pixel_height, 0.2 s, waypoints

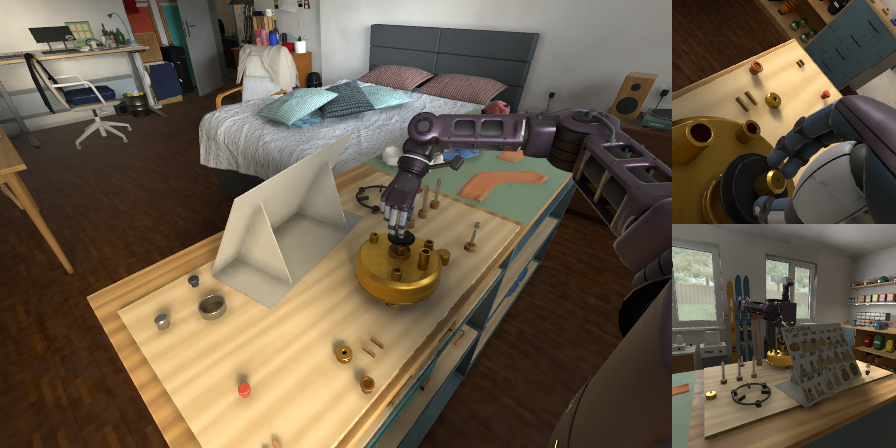R 135 408 561, -1 100 0, -54 -1 -84, 22, tips 13 22 104, 20 57 106, 5 56 105, -8 34 56, -18 33 50. Base. Camera 573, -1 58 82, 100 1 0

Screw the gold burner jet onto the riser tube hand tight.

R401228164500492500501t500500500i500500500m500500500r500500500l501500499 B500500500
